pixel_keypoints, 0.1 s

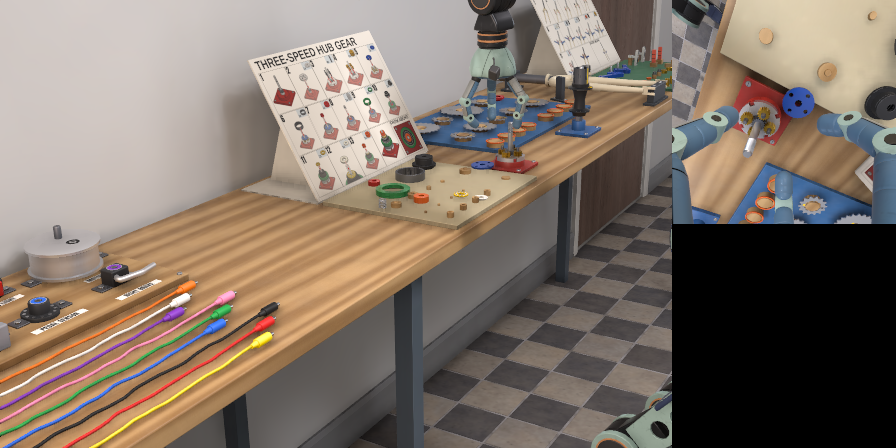R 320 -213 1912, 6 93 35, -80 -16 58, 76, tips 0 -53 147, 35 21 143, -38 22 145. Base. Camera 551, -4 -94 -33

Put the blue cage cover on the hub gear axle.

R651264501670355503635348500t500510498i496498494m506497493
